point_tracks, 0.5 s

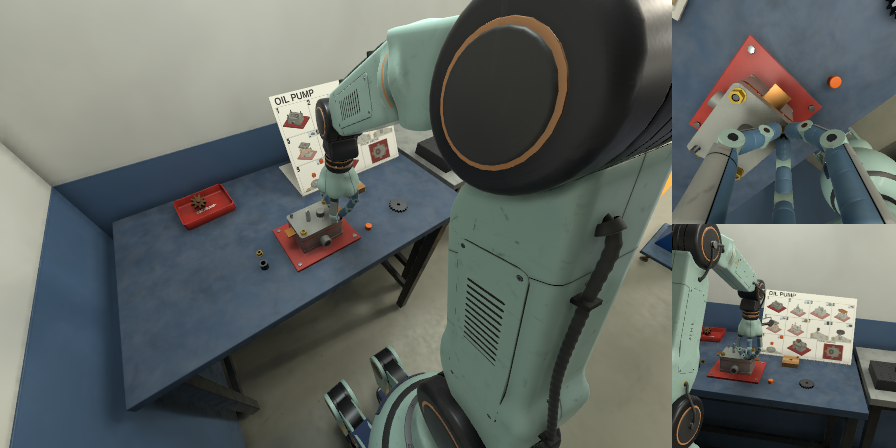R 5 -27 633, -1 65 76, 72 53 -44, 7, tips 0 -12 146, 9 5 145, -11 5 145. Camera 554, 0 -65 -76
0: (337.7, 175.3, 0.542)
1: (333.1, 209.8, 0.639)
2: (340.7, 215.1, 0.627)
3: (0.000, -0.012, 0.146)
4: (0.009, 0.005, 0.145)
5: (-0.011, 0.005, 0.145)

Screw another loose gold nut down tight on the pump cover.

0: (337.4, 171.7, 0.534)
1: (331.5, 208.1, 0.629)
2: (341.9, 211.6, 0.621)
3: (0.000, -0.014, 0.146)
4: (0.011, 0.005, 0.145)
5: (-0.013, 0.006, 0.145)
